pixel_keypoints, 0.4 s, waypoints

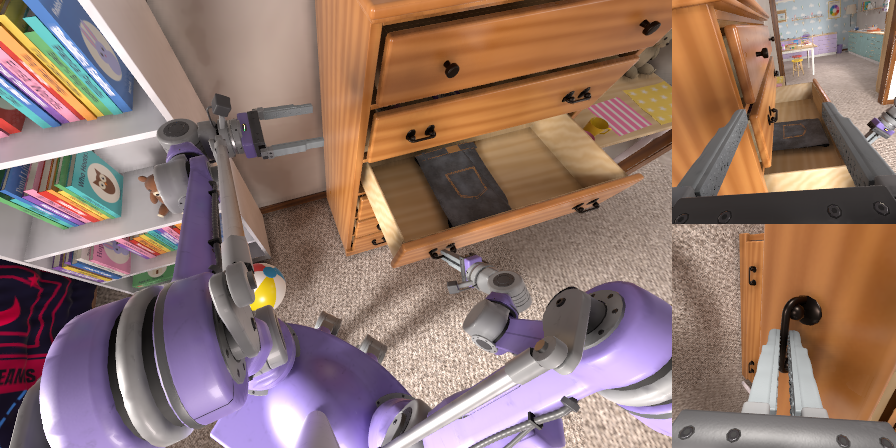R 338 97 803, -19 -22 96, -23 -94 -26, 8. L -48 -198 520, 96 -23 19, 28 88 -38, 80. Camera 832, 0 -44 -90

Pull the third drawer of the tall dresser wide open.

R635567499608554501607536497 L415366500
